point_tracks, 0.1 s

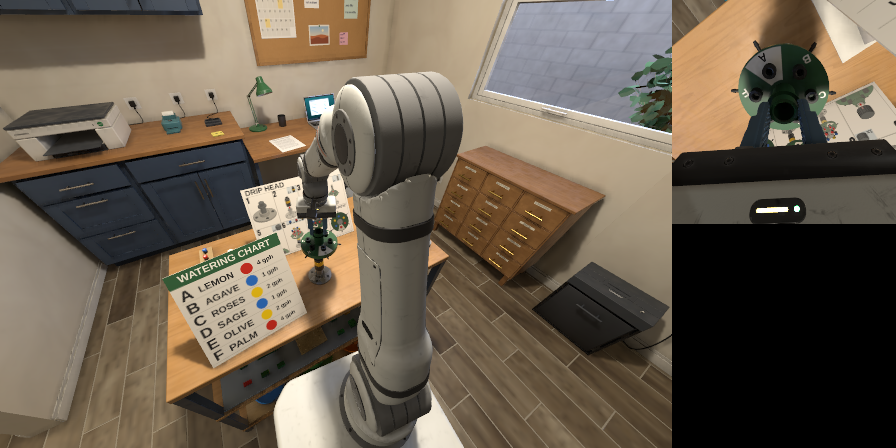R -57 21 715, 0 73 69, -100 3 -4, 30. Base. Camera 743, 0 -73 -68
0: (315.0, 199.6, 0.633)
1: (325.1, 229.3, 0.716)
2: (309.4, 229.8, 0.714)
base: (0.000, 0.000, 0.000)

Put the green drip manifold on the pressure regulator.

0: (313.7, 206.4, 0.646)
1: (322.8, 234.7, 0.730)
2: (309.1, 235.7, 0.726)
